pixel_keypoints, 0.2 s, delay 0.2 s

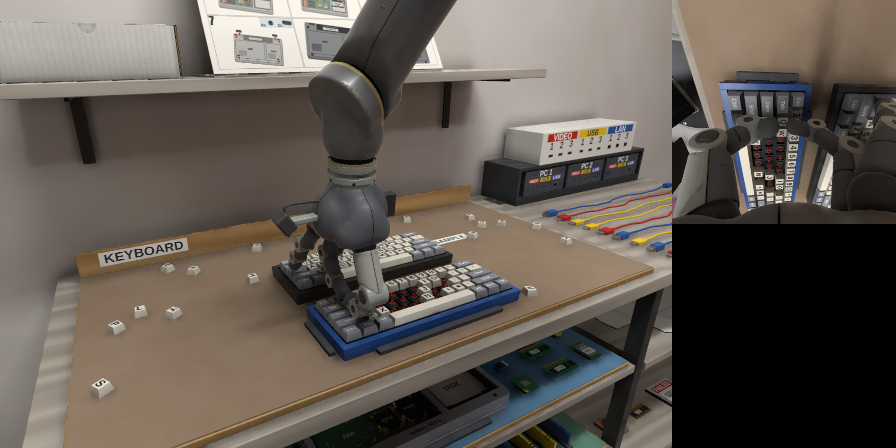R 15 107 596, -2 91 41, -45 -38 81, 7, tips 0 -18 157, 30 118 162, 0 12 160, -30 117 164. Base. Camera 352, -2 -94 -35

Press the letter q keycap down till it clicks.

R513490498515618494504599503t500496500i500503497m500504500r500503497 B500500500
